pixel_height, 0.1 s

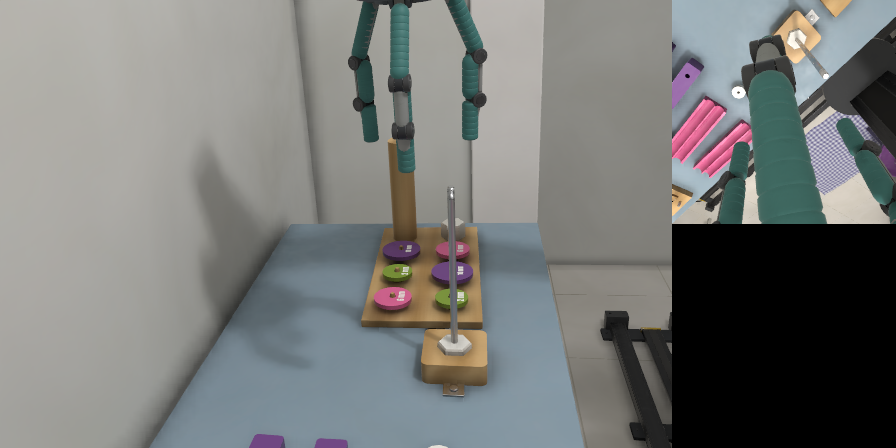R 61 183 619, 1 100 3, 25 -3 97, 100. Base. Camera 476, -4 39 92, 100 9 0

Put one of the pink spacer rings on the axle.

R390148274504504500469
